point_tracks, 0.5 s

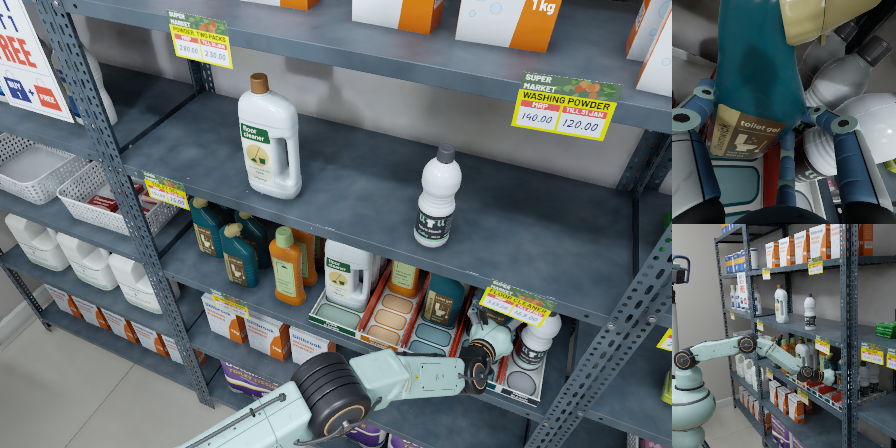R 410 224 1155, 61 -32 72, 77 44 -46, 72, tips 0 -83 144, 19 16 148, -18 16 147. Base. Camera 1071, 0 -72 -69
0: (487.3, 342.1, 1.068)
1: (489.0, 307.0, 1.176)
2: (525.0, 327.3, 1.134)
3: (0.000, -0.083, 0.144)
4: (0.019, 0.016, 0.148)
5: (-0.018, 0.016, 0.147)
base: (0.000, 0.000, 0.000)

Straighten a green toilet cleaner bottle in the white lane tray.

0: (488.6, 340.4, 1.064)
1: (493.3, 307.0, 1.168)
2: (523.7, 323.9, 1.132)
3: (0.000, -0.046, 0.151)
4: (0.016, -0.005, 0.141)
5: (-0.015, -0.005, 0.140)
